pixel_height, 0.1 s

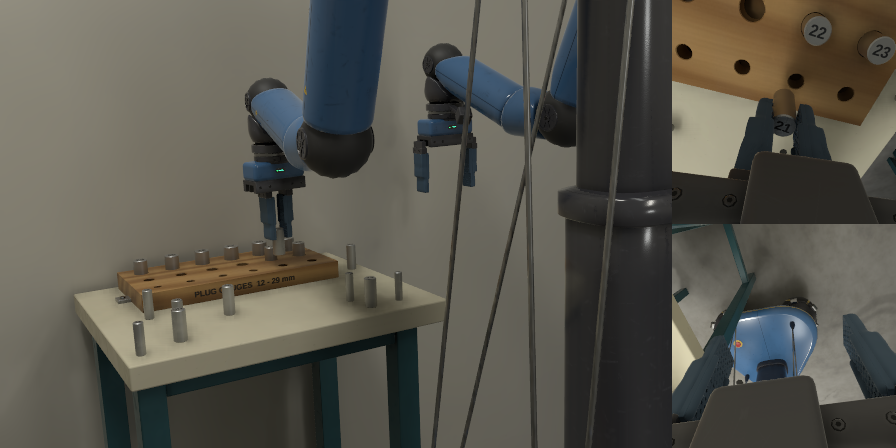R 200 217 1480, 0 100 0, 90 0 44, 94. L -113 263 1320, 1 100 0, 84 0 54, 20. Base. Camera 358, -1 19 98, 100 5 0

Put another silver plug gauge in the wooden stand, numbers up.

R445182140 L255230092500492501480
